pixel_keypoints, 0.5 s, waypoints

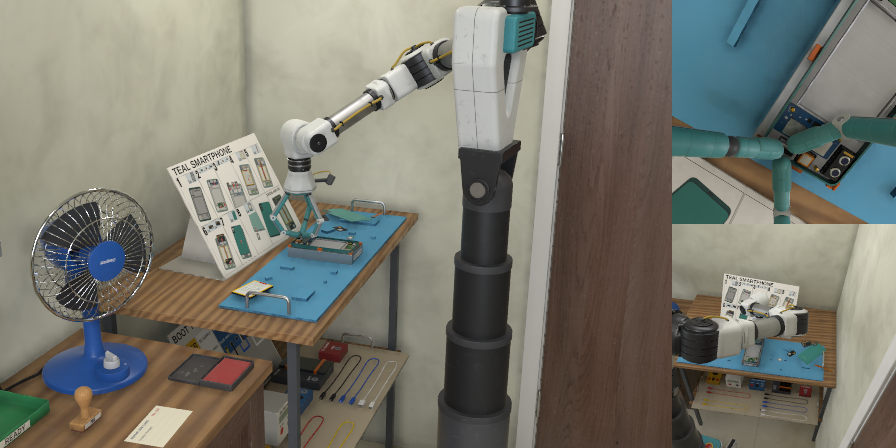R -90 53 2298, 1 95 31, -28 30 -91, 6, tips 0 -7 165, 10 4 167, -10 3 167. Base. Camera 809, 1 -95 -32

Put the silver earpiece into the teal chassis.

R464463500466525502462532498t500499500i502500500m498500500 B500500500
